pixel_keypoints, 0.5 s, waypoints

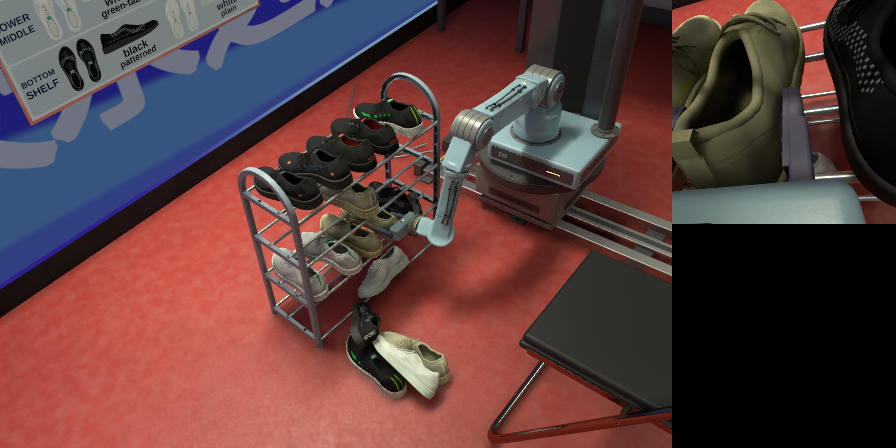R 182 -26 1999, -70 -27 66, 68 -54 49, 72. Base. Camera 1593, -10 -73 -67

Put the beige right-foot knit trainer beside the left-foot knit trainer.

R585502501547498501565475501 B500500500
